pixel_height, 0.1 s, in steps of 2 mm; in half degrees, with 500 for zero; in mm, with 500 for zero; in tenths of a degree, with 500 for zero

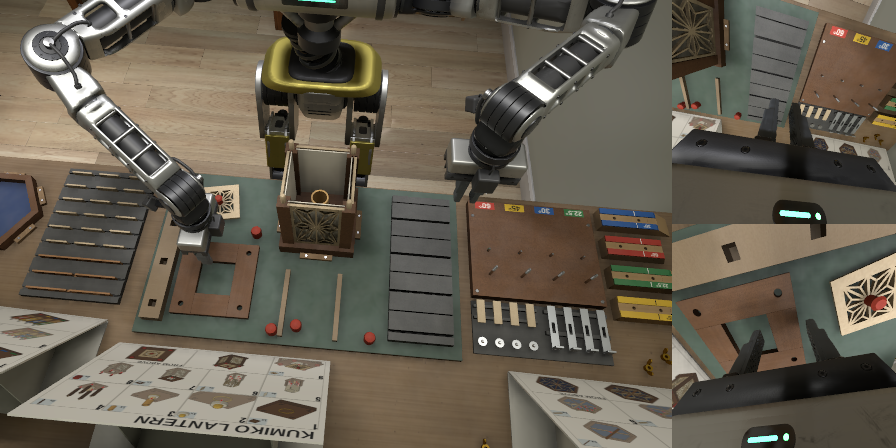R -239 866 386, 0 100 0, 7 0 100, 58. L 239 663 394, 0 100 0, 100 0 -8, 16. Base. Camera 1746, 2 89 45, 100 -3 0

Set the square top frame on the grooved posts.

R209246436499500500500 L465193541 B500500500
